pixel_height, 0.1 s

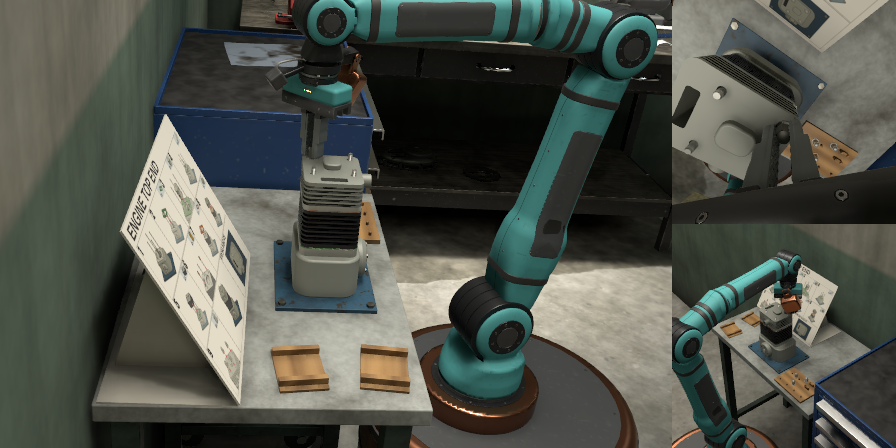R 4 498 1256, 0 100 1, -78 -1 63, 12. Camera 728, 4 45 89, 100 -9 0

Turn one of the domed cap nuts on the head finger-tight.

R311148230500485500515
